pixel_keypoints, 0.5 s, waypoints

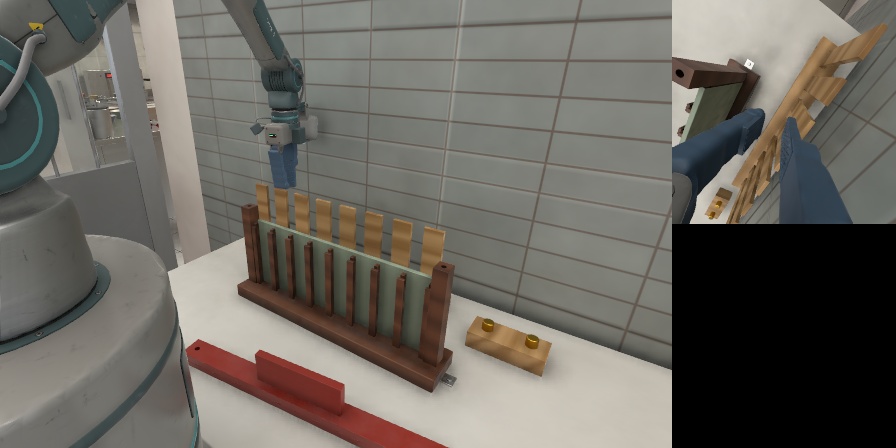R -118 -104 967, 1 92 39, 38 -37 85, 25. Base. Camera 534, 0 -92 -40

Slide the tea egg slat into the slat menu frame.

R451367506457442507452435507 B500500500
